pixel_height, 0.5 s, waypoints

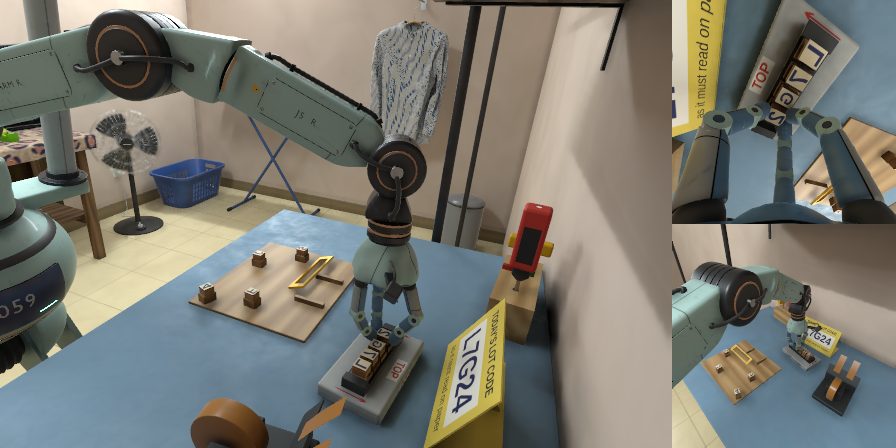R 84 384 490, 0 100 -5, -86 2 52, 13, tips 0 -26 147, 8 5 147, -7 5 146. Base. Camera 442, 2 40 92, 100 -5 0

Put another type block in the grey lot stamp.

R377331052500500500499t500493500i504502500m496502500 B500500500
